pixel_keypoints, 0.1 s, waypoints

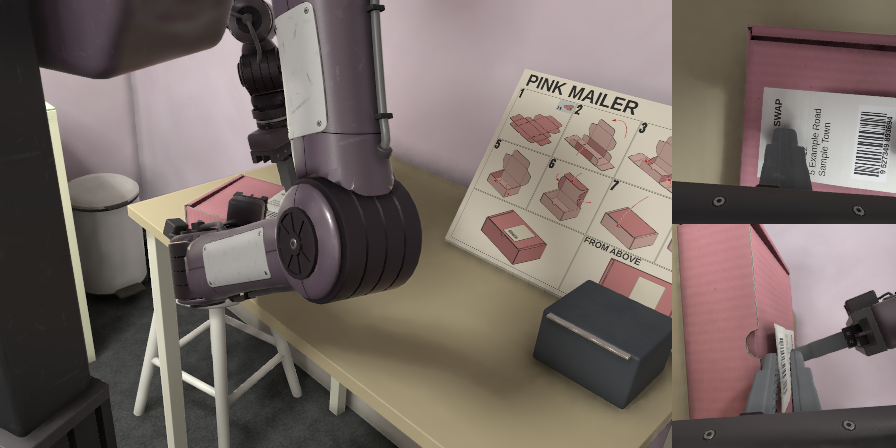R -120 -11 1000, 10 -28 95, 15 -94 -29, 10. L -72 -53 1086, 20 91 38, -49 42 -76, 0. Base. Camera 551, 5 -88 -47

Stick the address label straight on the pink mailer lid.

R397531484416507486418479486 L440356503453461501460452504 B500500500
